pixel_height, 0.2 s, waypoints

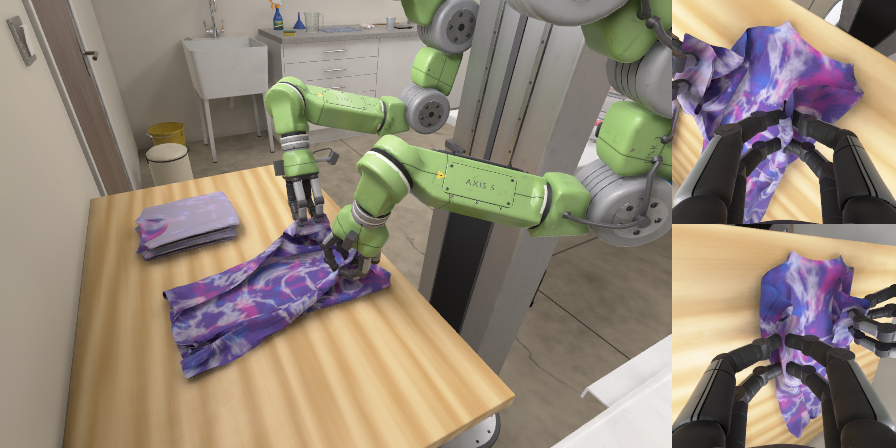R -55 443 661, 17 89 -42, 35 -45 -82, 0, tips 19 -8 144, 18 8 144, -18 8 144, -18 -8 143. L 22 457 535, -23 93 29, 80 35 -48, 0, tips 18 10 144, 18 -7 143, -18 -8 144, -18 8 144. Base. Camera 518, 1 57 82, 100 -1 0

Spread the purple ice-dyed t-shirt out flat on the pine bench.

R307219075500500500499t500521488i500469481m500469481r500531481 L343263055500496506499t500478487i500529482m500532480r500468480 B500500500
